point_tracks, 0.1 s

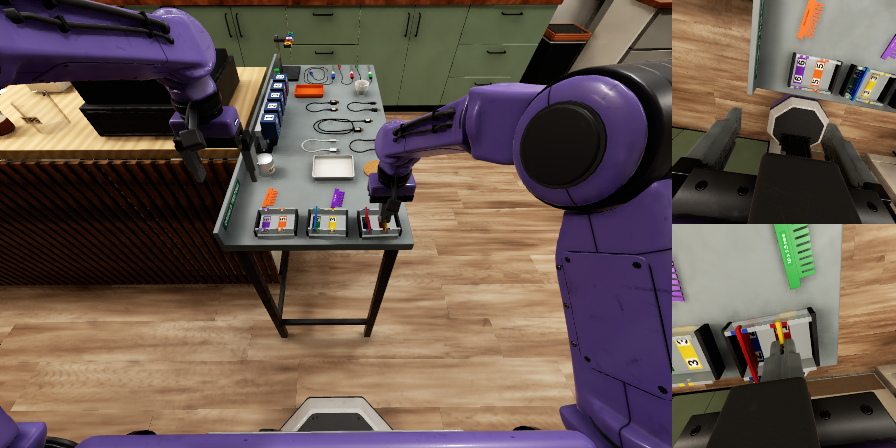R 121 -20 669, 1 62 78, 100 -4 3, 3. L -210 -98 521, 0 62 78, 100 -1 1, 94. Camera 551, 0 -62 -78
0: (391.5, 178.5, 0.575)
1: (379.3, 215.0, 0.669)
2: (388.5, 214.6, 0.669)
10: (202.2, 113.6, 0.427)
11: (255.8, 171.9, 0.521)
12: (196.6, 172.2, 0.520)

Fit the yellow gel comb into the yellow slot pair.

0: (392.8, 170.8, 0.557)
1: (380.7, 209.4, 0.651)
2: (388.9, 209.1, 0.652)
10: (202.2, 113.5, 0.426)
11: (255.8, 171.9, 0.521)
12: (196.5, 172.2, 0.520)
